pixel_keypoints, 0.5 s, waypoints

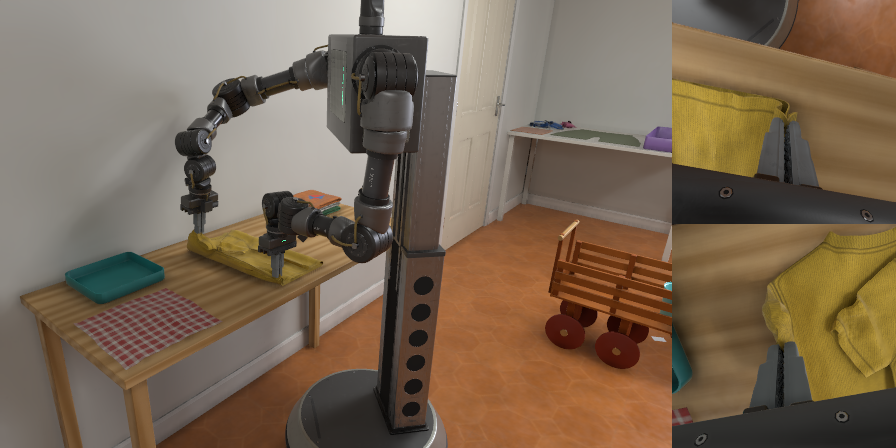R -439 16 1570, -14 89 43, 62 -26 74, 3. L -173 143 1433, -6 95 31, -62 21 -75, 3. Base. Camera 692, 3 -93 -36

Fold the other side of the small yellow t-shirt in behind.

R379448522375497526378496521 L446509508443568509446566505 B500500500
